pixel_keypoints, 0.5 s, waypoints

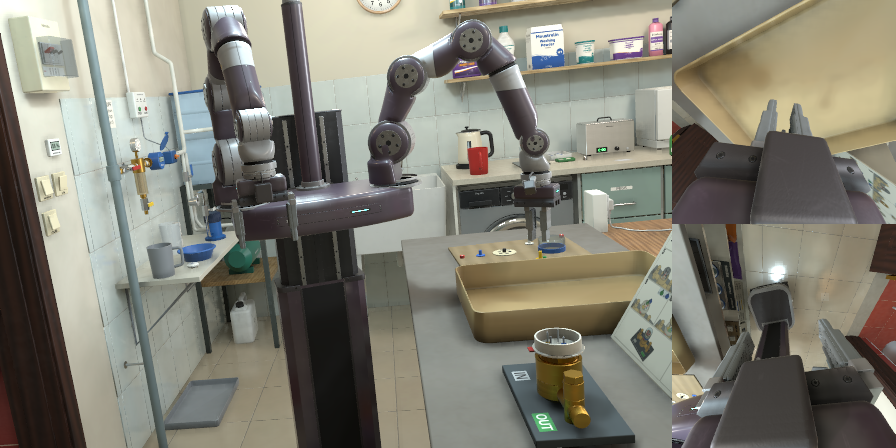R -136 27 1262, 11 97 20, -97 15 -18, 94. L 485 27 1500, 11 97 19, 79 3 -61, 22. Base. Camera 1394, -11 -97 -20

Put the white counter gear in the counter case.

R424431500 L698442500709516500692515500 B411527497
